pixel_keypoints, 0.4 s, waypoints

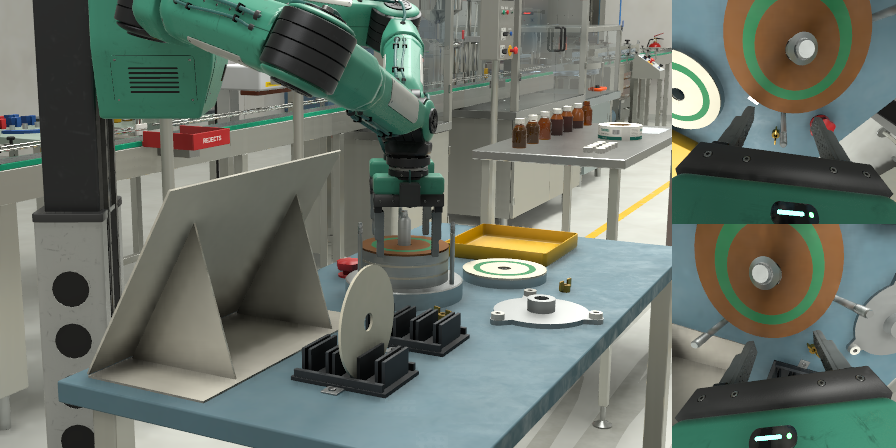R 116 40 1674, 0 98 20, 100 -1 0, 77. L 114 6 1836, 0 98 20, -100 0 0, 77. Base. Camera 477, 0 -98 -20

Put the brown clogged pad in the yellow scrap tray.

R570426506540536506599535506 L564407495 B500500500
